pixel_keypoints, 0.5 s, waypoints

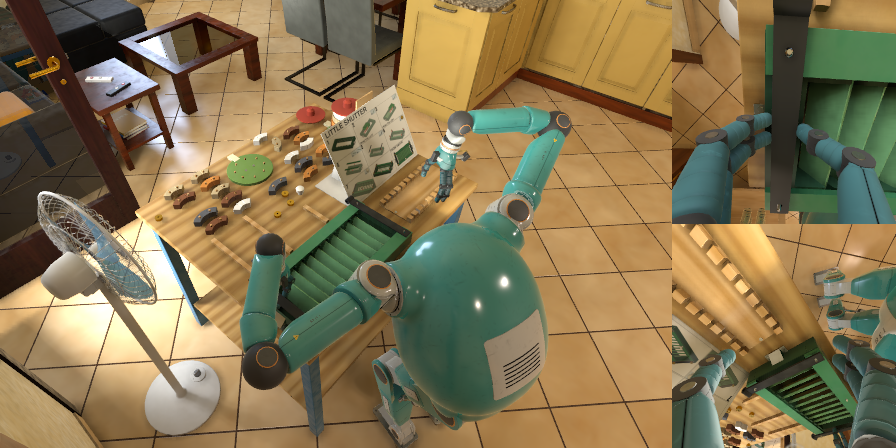R 315 -127 1393, -19 70 69, 29 71 -64, 108, tips 0 -64 146, 12 61 147, -12 63 146. L -163 215 1232, 0 67 74, 65 -56 51, 25, tips 0 22 145, 12 -20 146, -12 -21 146. Base. Camera 1122, 0 -67 -74

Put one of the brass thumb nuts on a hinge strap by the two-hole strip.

R608396500589427493600455508t500512499i500477500m500477500 L438566488449593492435613486t500506500i500495500m500495500 B500500500
